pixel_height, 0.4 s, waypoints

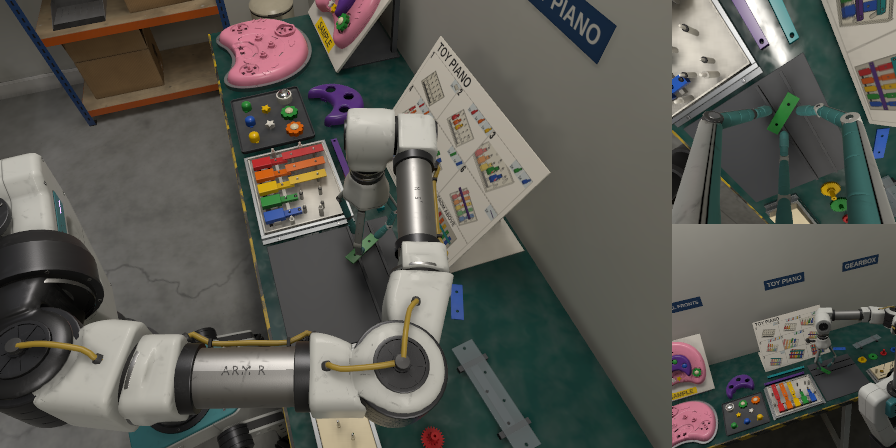R 22 760 502, -2 100 1, 71 2 -70, 42, tips 0 -28 200, 24 14 200, -24 14 200. Base. Camera 812, -4 82 58, 100 5 0

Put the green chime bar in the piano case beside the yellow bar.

R364248021499498500501t500500500i500500500m500500500 B500500500
